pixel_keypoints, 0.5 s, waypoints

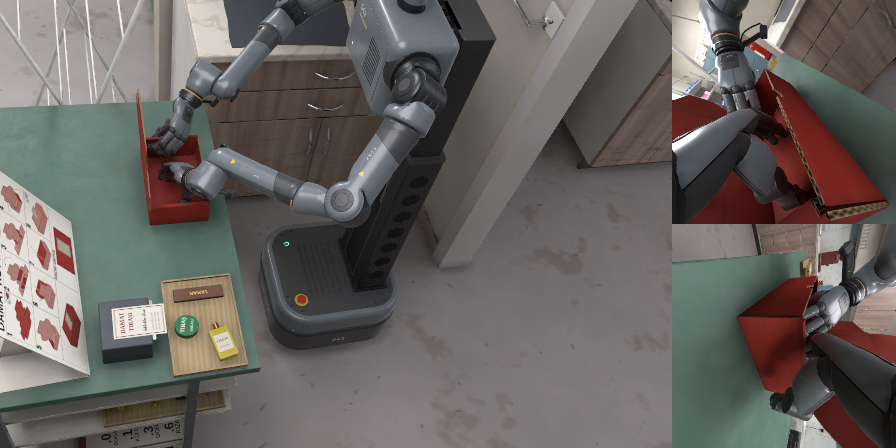R -482 -220 1971, -84 44 32, 22 81 -54, 39, tips 16 24 123, 27 80 125, 6 78 124, -15 79 121. L -423 -82 1918, -53 54 66, 26 84 -48, 80, tips 17 2 123, 28 -95 125, 6 -95 125, -17 -94 121. Base. Camera 1580, 20 -57 -79

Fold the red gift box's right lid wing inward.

R360322475329343484329371481t500495500i500496500m500497500r500497500 L358418506343477508338440504t505495501i499504501m500500500r500500500 B500500500
